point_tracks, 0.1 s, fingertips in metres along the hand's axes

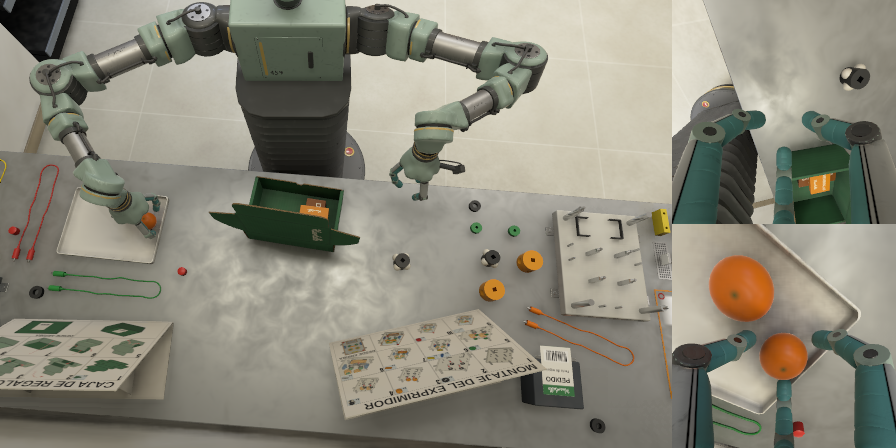R -534 -11 1162, -2 30 95, 100 2 2, 66, tips 0 -41 147, 35 21 147, -36 21 147. L 196 -98 1073, -3 43 90, 27 87 -40, 44, tips 0 30 147, 26 -15 147, -26 -15 147. Base. Camera 1149, 2 -30 -95
0: (125.2, 204.5, 1.048)
1: (129.5, 218.9, 1.162)
2: (160.4, 219.4, 1.163)
3 thumb: (0.000, -0.041, 0.147)
4 index: (0.035, 0.021, 0.147)
5 middle: (-0.036, 0.021, 0.147)
10: (420.7, 158.7, 0.964)
11: (415.0, 195.5, 1.060)
12: (406.4, 174.8, 1.086)
13 thumb: (0.000, 0.030, 0.147)
14 index: (0.026, -0.015, 0.147)
15 middle: (-0.026, -0.015, 0.147)
base: (0.000, 0.000, 0.000)

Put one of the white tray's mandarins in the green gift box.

0: (125.5, 204.7, 1.050)
1: (129.7, 219.1, 1.163)
2: (160.7, 219.6, 1.165)
4 index: (0.035, 0.020, 0.147)
10: (420.8, 158.9, 0.964)
11: (415.0, 195.6, 1.060)
12: (406.4, 174.9, 1.086)
14 index: (0.027, -0.015, 0.147)
